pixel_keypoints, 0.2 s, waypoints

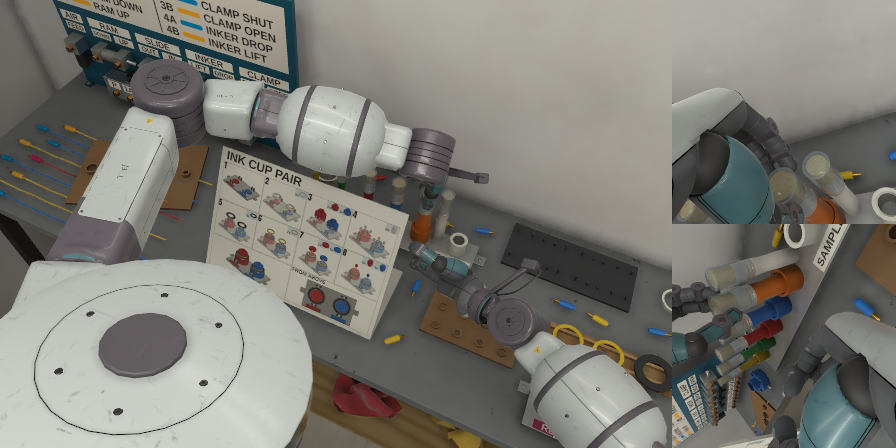R 141 42 1062, -82 -57 10, 4 12 99, 11, tips 24 36 133, 26 80 136, 9 55 93. L 198 -66 1174, 1 61 79, -17 78 -60, 29, tips 22 -32 152, 34 -82 154, 9 -82 153. Base. Camera 1059, 1 -61 -80

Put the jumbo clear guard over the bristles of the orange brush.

R623585500572530503571532497t500501500i500500500m500500500 L598395502590463506592445498t501486497i499507498m500506498 B500500500
